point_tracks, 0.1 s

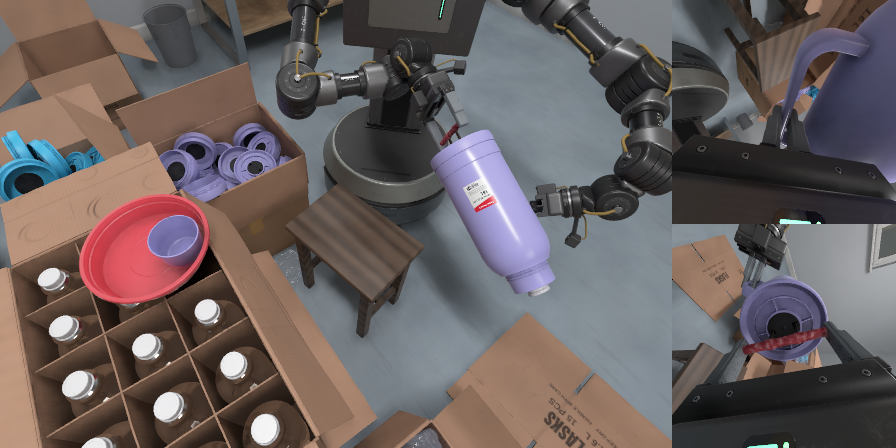R 250 -196 788, 38 91 -19, 7 -23 -97, 105. L 381 -30 836, -86 11 50, -50 3 -86, 9. Camera 1277, -1 -56 -83
0: (426.5, 86.9, 0.811)
1: (439.9, 145.5, 0.849)
2: (461.6, 118.2, 0.727)
10: (560.7, 202.6, 0.775)
11: (499.2, 210.0, 0.823)
12: (500.6, 210.0, 0.848)

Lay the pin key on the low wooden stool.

0: (426.5, 87.0, 0.811)
1: (439.9, 145.0, 0.844)
2: (461.9, 118.8, 0.732)
10: (560.7, 202.1, 0.775)
11: (499.4, 209.3, 0.826)
12: (500.2, 209.4, 0.843)
